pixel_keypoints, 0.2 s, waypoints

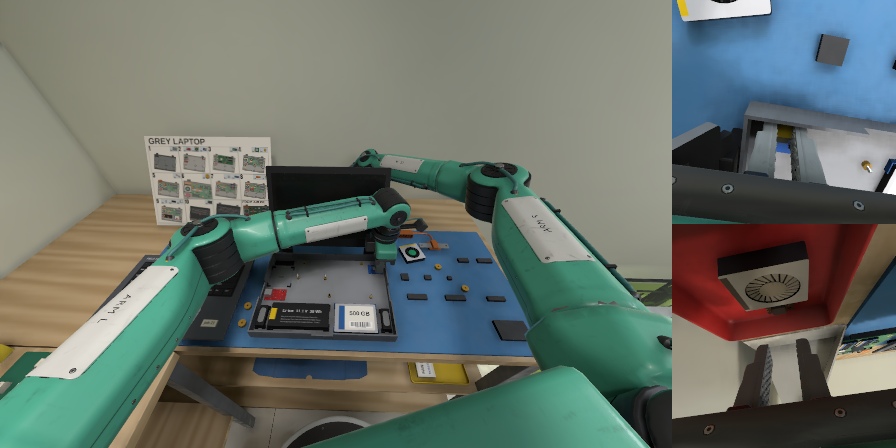R -45 -102 824, -77 46 44, -3 66 -75, 23. L 123 120 640, 1 75 66, -3 66 -75, 13. Base. Camera 1340, 0 -75 -66

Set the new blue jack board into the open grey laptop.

R521431499 L547516502542572492540551510 B500500500
